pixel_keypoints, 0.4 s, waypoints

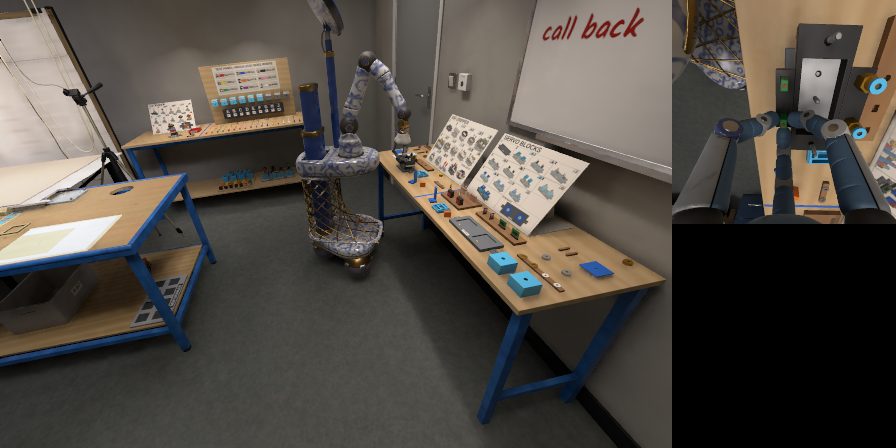R 384 -389 1675, 7 81 58, 94 14 -31, 11, tips 0 -15 147, 12 7 147, -11 6 146. Base. Camera 1392, -9 -84 -53

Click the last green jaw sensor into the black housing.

R565370500560400502568400498t500497500i503502500m496503500 B500500500
